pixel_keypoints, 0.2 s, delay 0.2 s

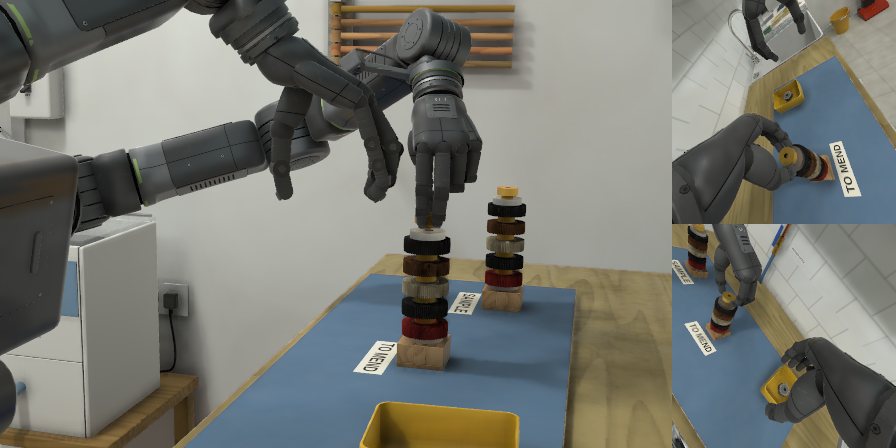R -6 -36 834, -1 98 17, 99 -1 14, 67, tips 15 5 124, 21 87 125, 4 88 125, -12 88 122, -27 90 109. L 107 -13 1040, -1 98 18, -3 -18 98, 25, tips 13 -27 124, 24 -67 125, 7 -67 125, -10 -43 56, -22 -42 51. Camera 1233, 1 -98 -18

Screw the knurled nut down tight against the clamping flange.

R493244501448440501535439500t500500500i500501500m500500500r500500500l500500500 L593327501571477496609486504t501505500i500495500m500493500r500502503l500501501
